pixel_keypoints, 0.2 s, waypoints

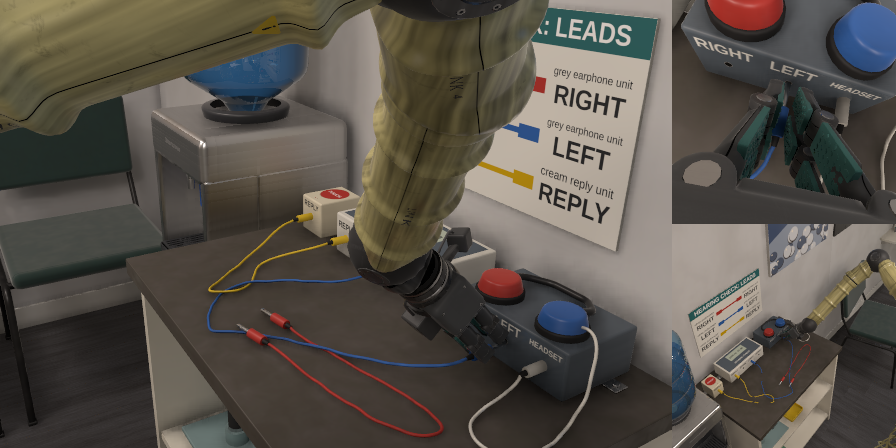R 186 143 868, 56 53 63, 54 34 -77, 13. Camera 516, 1 -93 -38

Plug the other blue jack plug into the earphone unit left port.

R604599504642658498653669509
